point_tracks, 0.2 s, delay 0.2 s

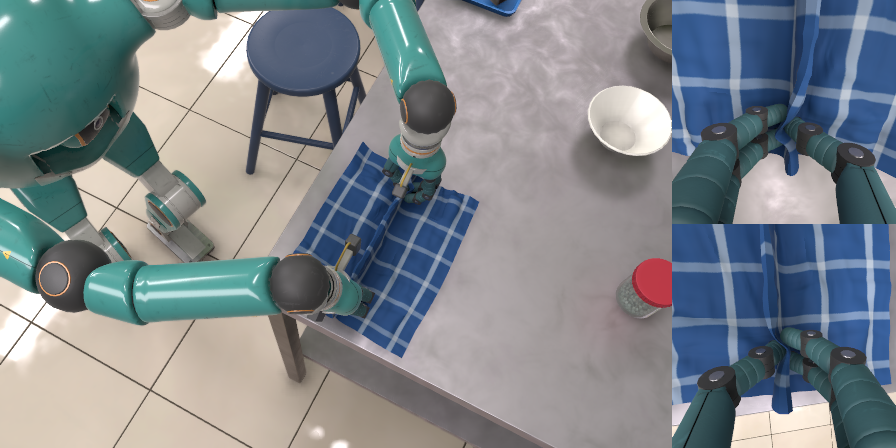R 23 109 981, 28 16 95, 86 40 -32, 0, tips 0 -6 147, 12 5 148, -12 6 147. L 124 -58 1060, 0 42 91, -89 -42 20, 0, tips 0 8 146, 12 -4 147, -12 -3 147. Camera 1723, 0 -41 -91
0: (326.9, 288.5, 0.867)
1: (344.1, 290.4, 0.984)
2: (355.3, 296.0, 0.977)
3: (0.000, -0.006, 0.147)
4: (0.012, 0.005, 0.148)
5: (-0.012, 0.006, 0.147)
10: (417.0, 151.0, 0.951)
11: (403.3, 186.2, 1.061)
12: (414.1, 191.0, 1.058)
13: (0.000, 0.008, 0.146)
14: (0.012, -0.004, 0.147)
15: (-0.012, -0.003, 0.147)

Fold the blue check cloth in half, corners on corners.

0: (325.3, 284.8, 0.859)
1: (344.8, 288.5, 0.975)
2: (356.0, 294.0, 0.968)
3: (0.000, 0.003, 0.143)
4: (0.012, -0.004, 0.144)
5: (-0.012, 0.001, 0.145)
10: (414.4, 146.6, 0.942)
11: (404.2, 183.9, 1.052)
12: (415.2, 188.5, 1.047)
13: (0.000, -0.005, 0.140)
14: (0.012, 0.007, 0.142)
15: (-0.012, 0.005, 0.143)
